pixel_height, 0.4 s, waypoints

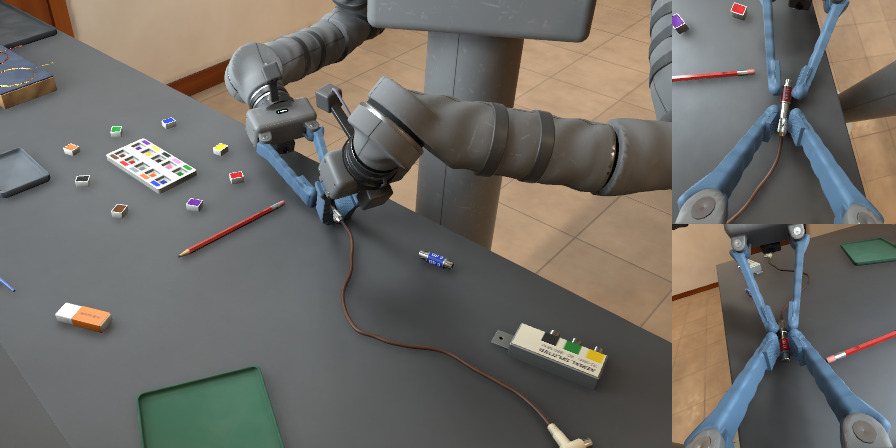R -28 568 822, 43 32 -85, -89 0 -45, 12. L -7 568 781, -26 81 52, 89 0 45, 11. Camera 587, -1 61 80, 100 1 0

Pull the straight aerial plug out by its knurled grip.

R318191017501500500488 L342213024499500500489
